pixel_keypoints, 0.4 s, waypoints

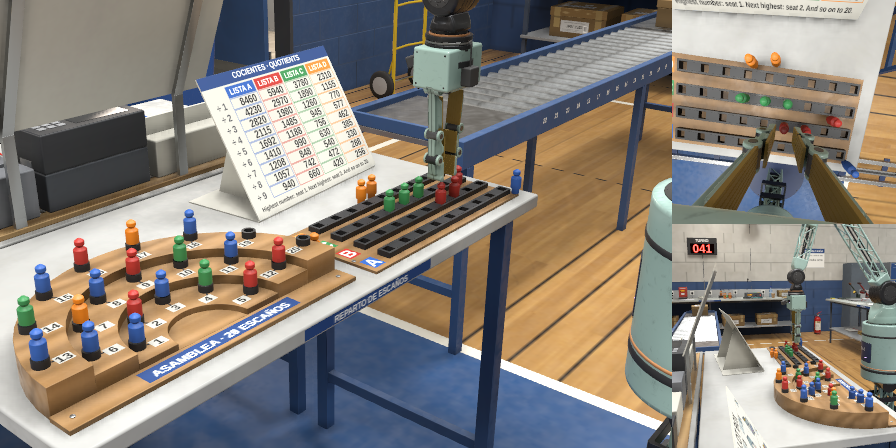R 212 -117 1700, 0 92 38, 64 -29 71, 34. Base. Camera 1487, 0 -92 -39

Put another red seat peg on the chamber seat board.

R606357510596448510611437510 B500500500
